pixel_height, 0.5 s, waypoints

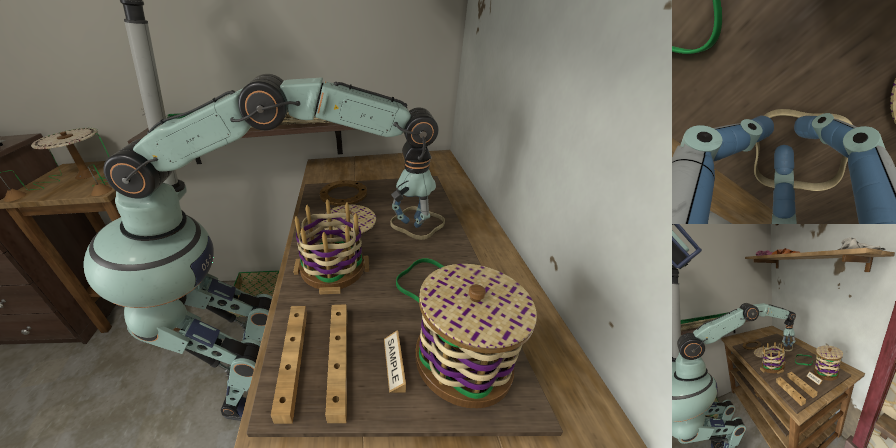R 167 508 742, 0 100 1, -34 -1 94, 22, tips 0 -19 146, 16 10 146, -17 10 147. Base. Camera 591, -5 56 82, 100 9 0

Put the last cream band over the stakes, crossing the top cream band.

R412233031500500499499t500500500i500500500m500500500 B500500500
